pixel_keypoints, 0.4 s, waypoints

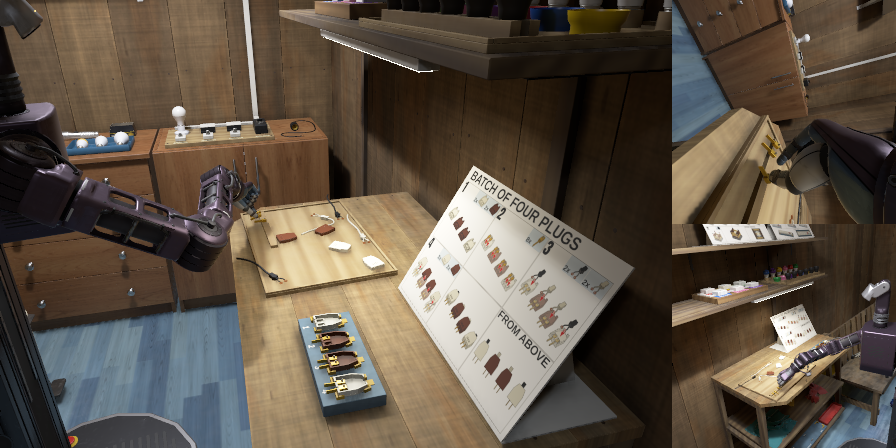R -221 -31 1350, 51 64 57, -24 -54 81, 2, tips 13 29 105, 13 50 105, 6 37 62, -8 34 55, -18 33 50. Base. Camera 587, -2 -91 -42

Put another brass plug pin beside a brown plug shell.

R390438501418487498417479503t500500500i500500500m500500500l501500499 B500500500
